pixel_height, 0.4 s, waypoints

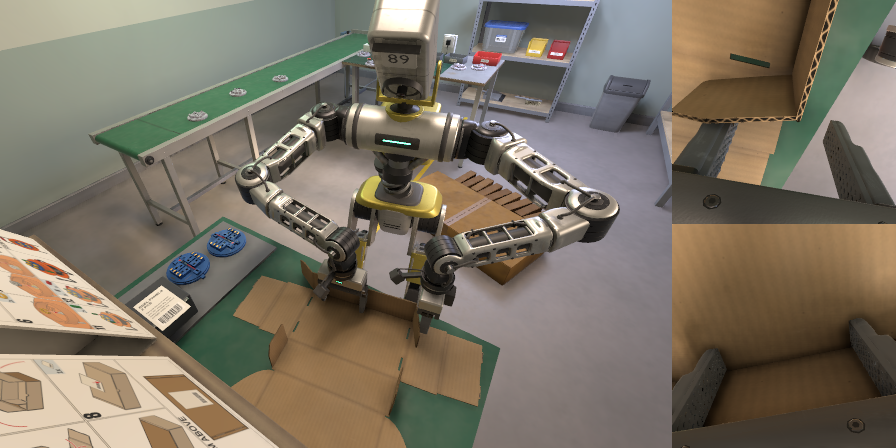R 0 716 510, 0 100 -1, -93 0 37, 95. L 199 685 444, 0 100 -1, 37 1 93, 64. Base. Camera 730, -2 66 75, 100 3 0

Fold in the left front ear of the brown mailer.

R342303002501500500501 L406314045500500500466 B500500500
